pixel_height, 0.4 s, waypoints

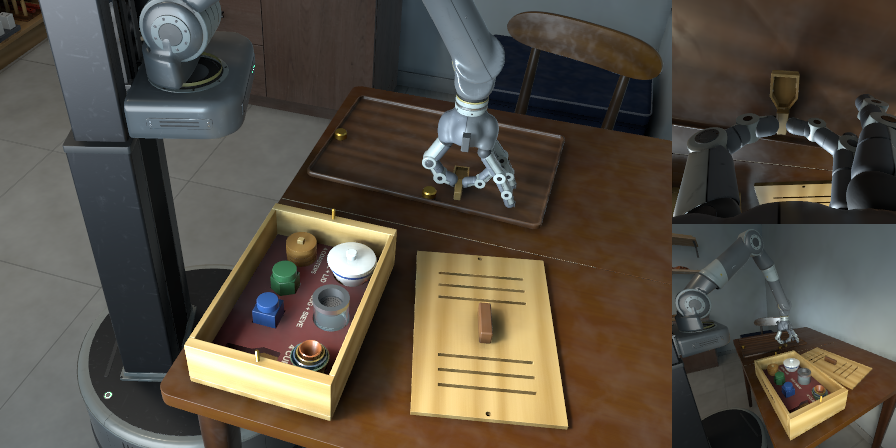R 257 905 1210, 0 100 0, 98 0 -21, 8, tips 0 -18 158, 30 101 174, 0 13 160, -30 100 174. Base. Camera 936, 0 64 77, 100 -1 0

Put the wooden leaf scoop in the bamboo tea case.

R464180029500500500492t500506498i500495502m500493496r500499501 B500500500
